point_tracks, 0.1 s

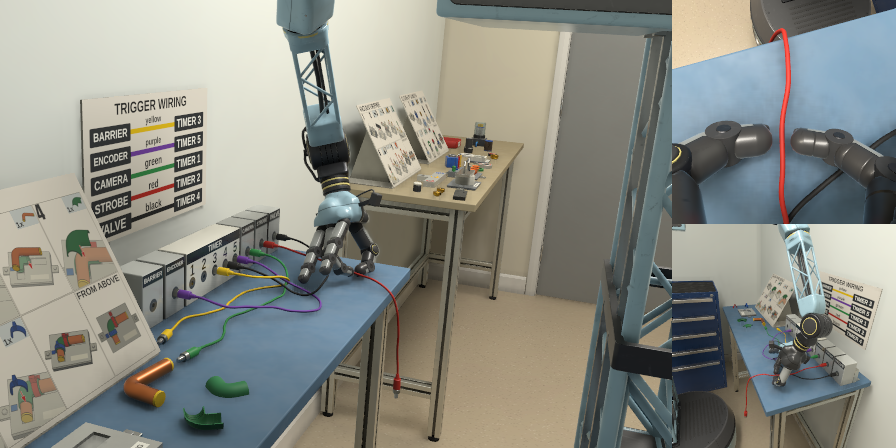R 38 106 1496, 20 96 -18, -64 -1 -76, 14, tips 0 -22 156, 30 123 158, 0 16 157, -30 121 161. Camera 1350, 6 -97 -25
0: (341.8, 218.5, 1.518)
1: (358.9, 274.2, 1.509)
2: (348.5, 275.0, 1.483)
3: (0.000, -0.022, 0.156)
4: (0.030, 0.123, 0.158)
5: (0.000, 0.016, 0.157)
6: (-0.030, 0.121, 0.161)

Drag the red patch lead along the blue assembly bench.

0: (341.8, 219.9, 1.517)
1: (360.0, 275.6, 1.512)
2: (347.2, 276.6, 1.480)
3: (0.000, -0.023, 0.157)
4: (0.030, 0.125, 0.157)
5: (0.000, 0.022, 0.161)
6: (-0.030, 0.126, 0.157)
